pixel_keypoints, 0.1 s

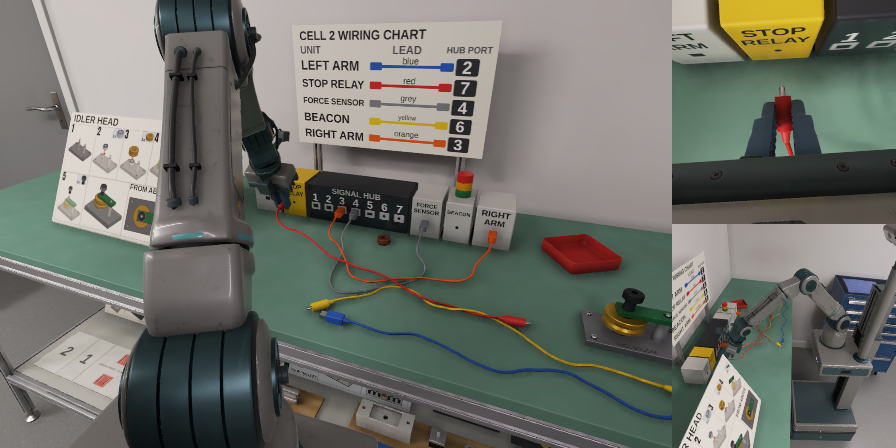R -133 -53 985, 17 62 77, 93 15 -32, 13. Base. Camera 468, -2 -89 -46

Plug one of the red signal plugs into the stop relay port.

R433422517444472513451473517 B500500500
